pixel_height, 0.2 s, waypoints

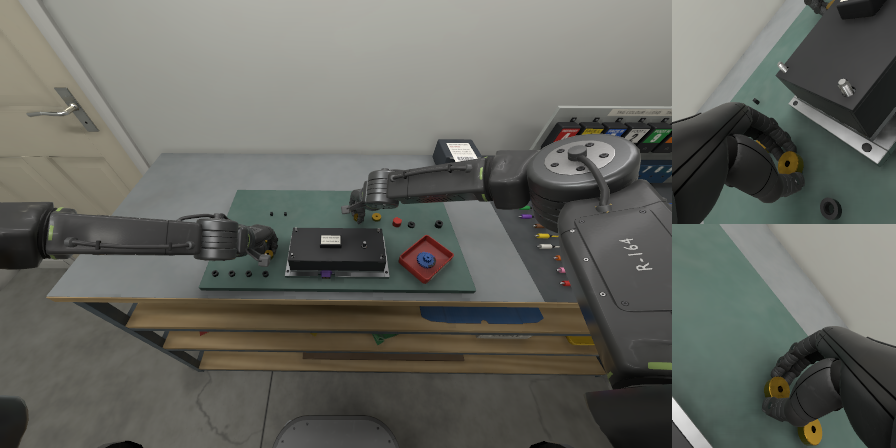R 61 527 490, 0 100 0, -24 0 97, 19, tips 13 22 105, 20 53 105, 5 54 105, -8 33 50, -18 33 46. L -168 527 361, 0 100 0, -27 0 -96, 19, tips 13 -23 104, 20 -54 105, 5 -55 105, -8 -33 50, -18 -33 45. Base. Head 0 49. Camera 557, 0 75 66, 100 0 0

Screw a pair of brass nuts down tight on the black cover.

R358206067500465500485t501512497i499495499m499493497r500501498l500500498 L264245063500469501486t501486496i499507498m500507498r500499497l500499499 B500500500 E495500
